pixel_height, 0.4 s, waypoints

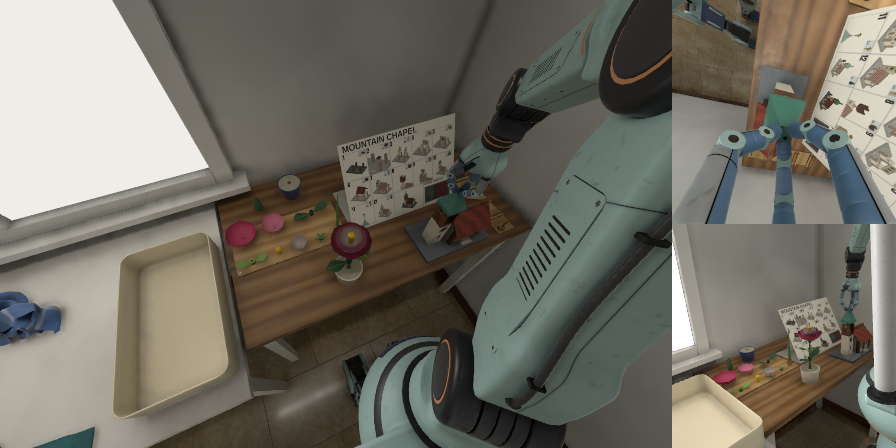R 324 497 426, -3 100 2, -10 -2 99, 9, tips 0 -11 146, 12 6 146, -11 6 147. Base. Camera 763, 0 84 54, 100 0 0

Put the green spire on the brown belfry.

R463189261499500510491t500507496i491495495m508494495 B500500500
